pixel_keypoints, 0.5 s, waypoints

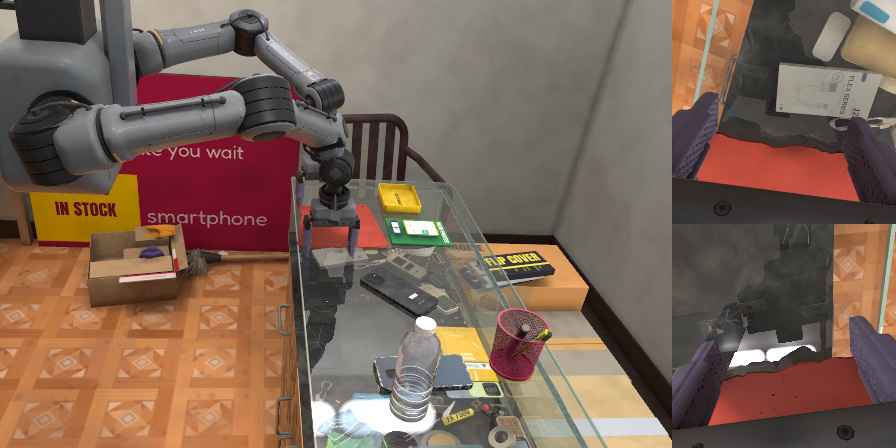R -16 58 1400, -9 87 49, -98 2 -22, 94. L -46 -62 1601, -10 86 51, 96 -6 29, 94. Base. Camera 1723, 9 -86 -50

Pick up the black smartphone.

R498459487517526489469529488 L486389497502450497461453496 B500500500
